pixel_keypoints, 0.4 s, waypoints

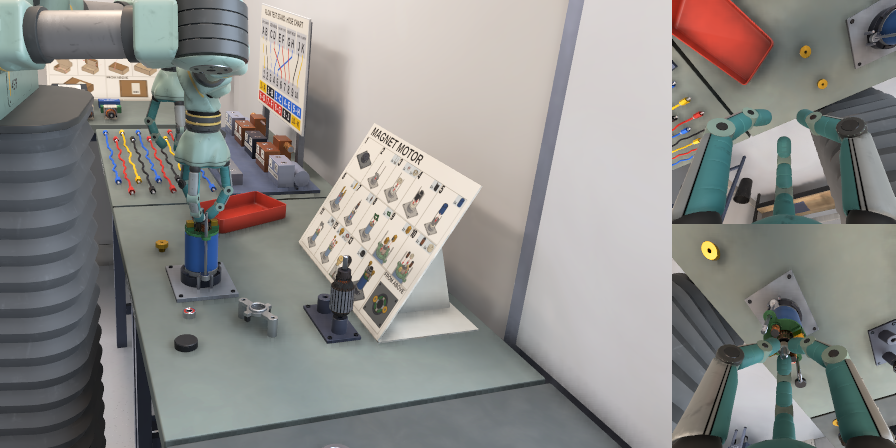R -238 -23 1230, -8 93 36, 78 29 -56, 12, tips 0 -14 146, 12 7 147, -12 7 146. L -330 -167 1421, -8 93 35, 41 35 -84, 34, tips 0 25 146, 21 -13 147, -22 -12 147. Base. Camera 1378, 8 -93 -36

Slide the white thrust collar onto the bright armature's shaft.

R367382500359475502373484498t500495500i504502500m496502500 L339290500342382502337374498t500500500i501500500m500500500 B500500500
